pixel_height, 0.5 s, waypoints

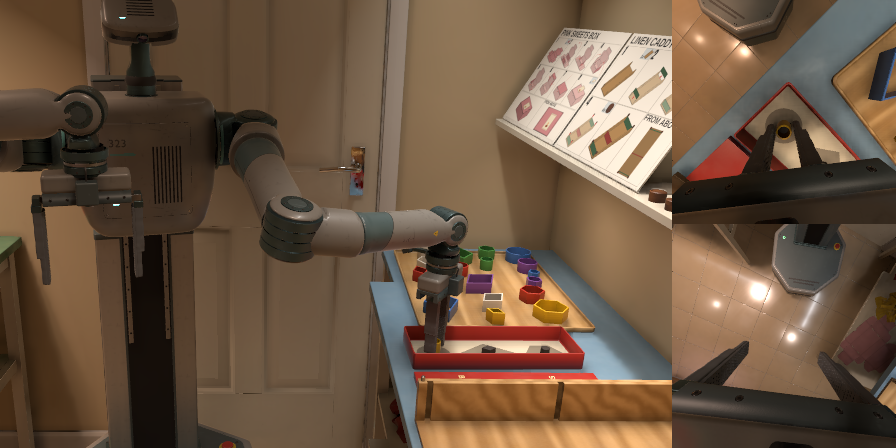R -376 420 1044, 0 100 0, 95 0 32, 128. L 232 667 1319, -1 100 0, 52 1 85, 33. Base. Camera 694, 1 30 95, 100 -4 0

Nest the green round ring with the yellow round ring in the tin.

R092271274500500500500 L439322059500500499500 B500500500
